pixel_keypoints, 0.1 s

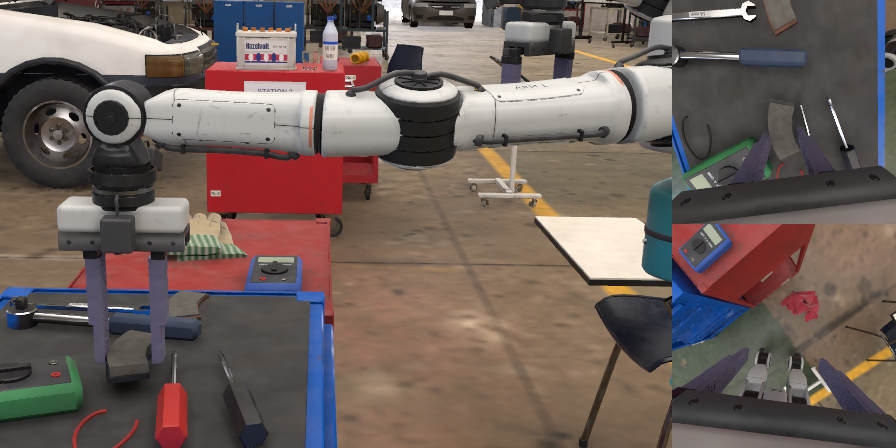R 308 -146 1437, -2 97 26, 70 -17 70, 128. L -223 137 1002, -2 97 26, 100 1 2, 49. Camera 1319, 2 -97 -26

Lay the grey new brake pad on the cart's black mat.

R701243500 L294498497325657497271656498
